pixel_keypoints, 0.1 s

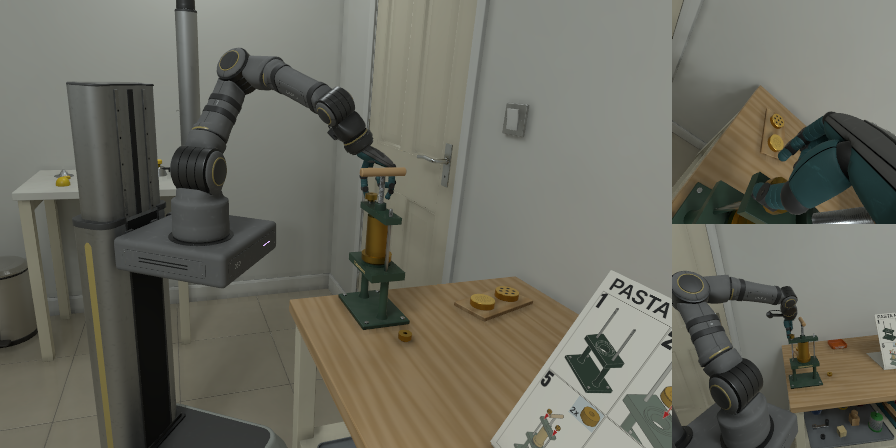R 93 -66 1057, -5 95 30, 99 0 16, 20, tips 17 17 104, 12 63 105, 5 36 62. Base. Camera 503, 5 -95 -30

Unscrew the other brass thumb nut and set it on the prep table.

R542375484528457484548458485t497497500i500500500m500500500 B500500500
